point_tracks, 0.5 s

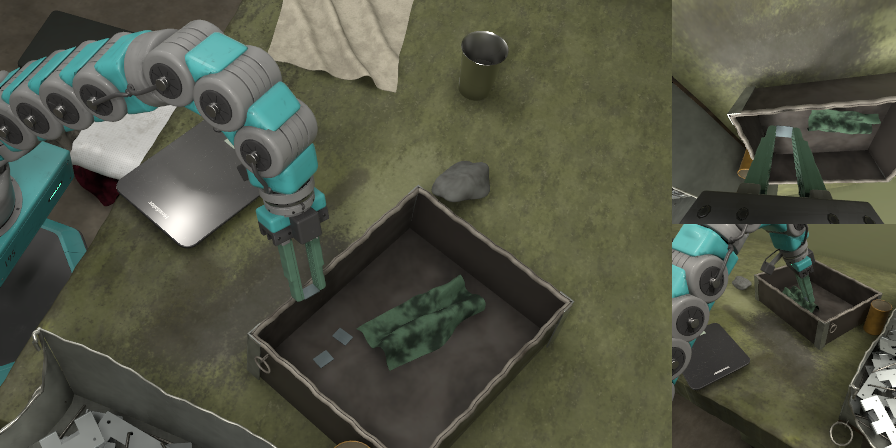R -37 80 1417, 14 79 59, 82 -43 38, 23. Camera 1341, 8 -58 -81
0: (291.2, 211.3, 1.345)
1: (293.1, 291.5, 1.409)
2: (320.0, 276.8, 1.425)

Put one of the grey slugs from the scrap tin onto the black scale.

0: (252.9, 148.2, 1.388)
1: (259.1, 221.4, 1.463)
2: (271.4, 215.0, 1.470)
